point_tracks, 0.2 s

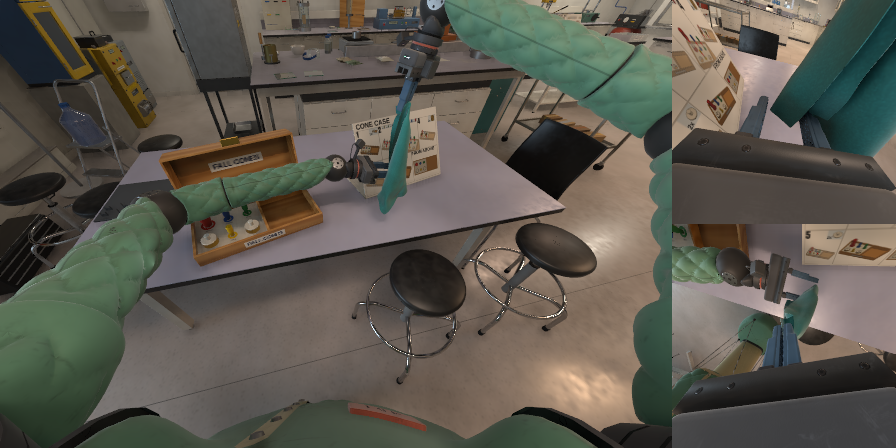R 182 -322 613, -20 71 67, 74 -34 58, 2. L 195 -193 802, 96 -4 27, 22 70 -67, 44. Base. Head 0 46. Camera 623, 0 -69 -72
0: (421.7, 51.5, 0.532)
1: (399.3, 105.5, 0.607)
2: (403.9, 105.2, 0.619)
10: (358.3, 168.1, 0.769)
11: (393.1, 174.0, 0.780)
12: (386.2, 164.3, 0.823)
base: (0.000, 0.000, 0.000)
head: (-0.001, 0.798)

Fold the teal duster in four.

0: (421.5, 51.4, 0.532)
1: (399.4, 105.5, 0.607)
2: (403.6, 105.2, 0.619)
10: (358.2, 168.1, 0.769)
11: (393.0, 174.0, 0.780)
12: (386.2, 164.3, 0.823)
